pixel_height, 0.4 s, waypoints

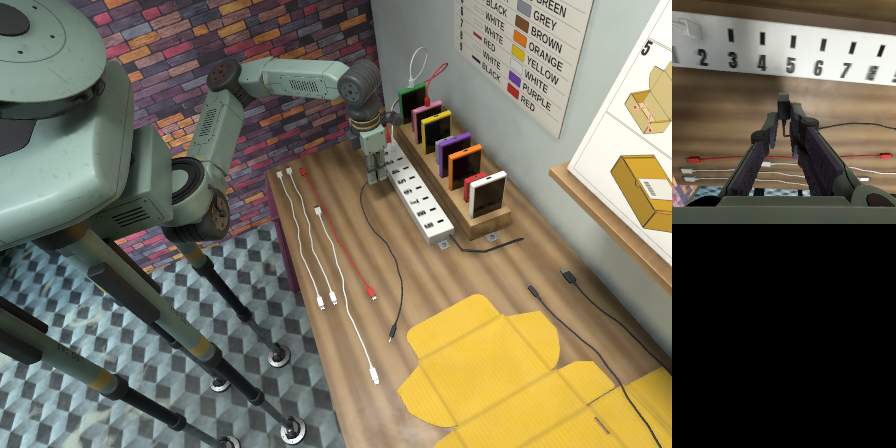R -51 705 748, -1 100 -2, 37 -1 -93, 15. Base. Camera 798, -16 75 64, 98 20 0

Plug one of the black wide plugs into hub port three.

R376184045503509498497 B500500500
